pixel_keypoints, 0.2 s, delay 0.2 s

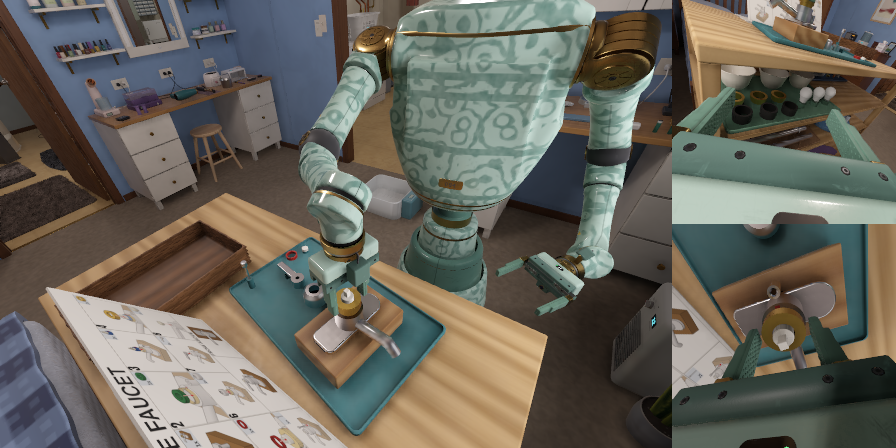R 22 134 547, 8 79 60, 79 -42 45, 58. L 437 156 712, -93 32 -17, -34 -60 73, 110. Base. Camera 567, -8 -79 -61

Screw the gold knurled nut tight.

R507535501511634474511584524 L722570500
